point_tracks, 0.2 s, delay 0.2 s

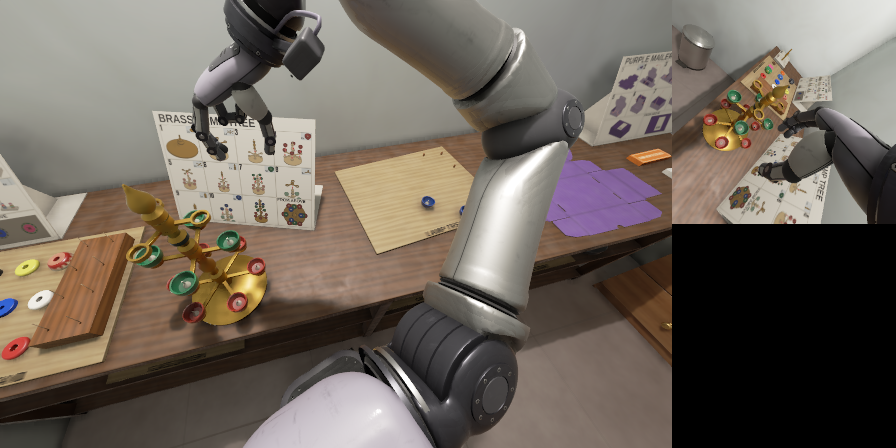R -121 -100 296, 0 59 81, -100 5 -4, 50, tips 12 8 104, 20 70 105, 5 71 105, -8 34 55. Base. Head -31 54. Camera 557, 0 -59 -81
0: (198.4, 31.2, 0.199)
1: (270.0, 146.3, 0.297)
2: (216.5, 148.4, 0.295)
3: (0.012, 0.008, 0.104)
4: (0.020, 0.070, 0.105)
5: (0.005, 0.071, 0.105)
6: (-0.008, 0.034, 0.055)
base: (0.000, 0.000, 0.000)
head: (-0.538, 0.941)

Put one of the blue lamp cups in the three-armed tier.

0: (315.9, 76.3, 0.260)
1: (343.2, 161.7, 0.355)
2: (299.9, 158.8, 0.360)
5: (0.005, 0.070, 0.105)
